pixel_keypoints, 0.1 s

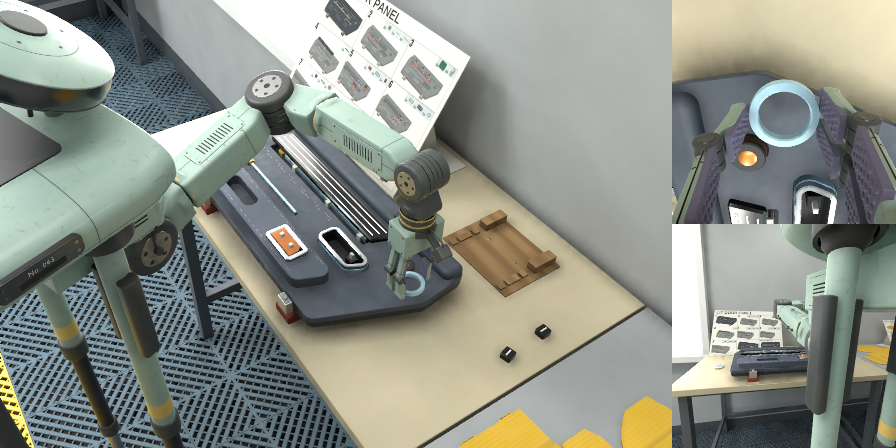R 139 100 1299, 0 73 68, -84 37 -39, 54. Base. Camera 1903, 0 -72 -69

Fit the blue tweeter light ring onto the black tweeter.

R576482528585541525557561528 B500500500
